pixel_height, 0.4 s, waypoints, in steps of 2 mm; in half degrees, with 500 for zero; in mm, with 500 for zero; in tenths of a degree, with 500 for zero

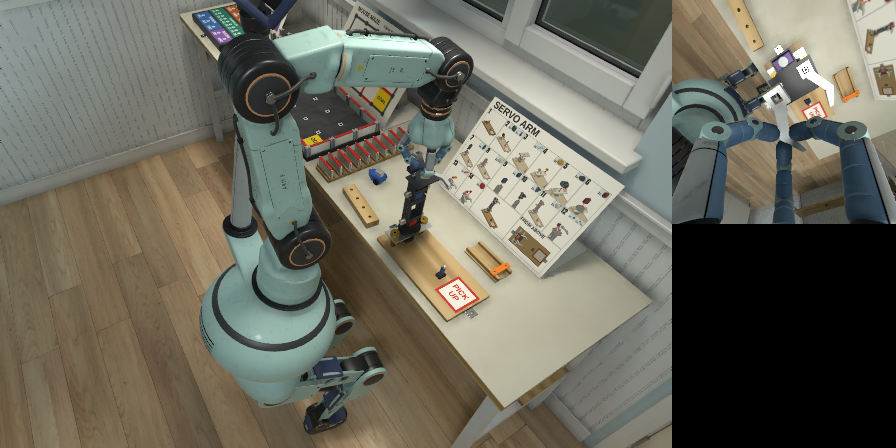R 203 672 755, -1 100 0, 86 1 -51, 11, tips 0 -14 132, 13 7 133, -11 6 132. Base. Camera 1734, 1 75 66, 100 -2 0

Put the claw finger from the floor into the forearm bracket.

R419180515498504499489t500502499i494496495m504501498
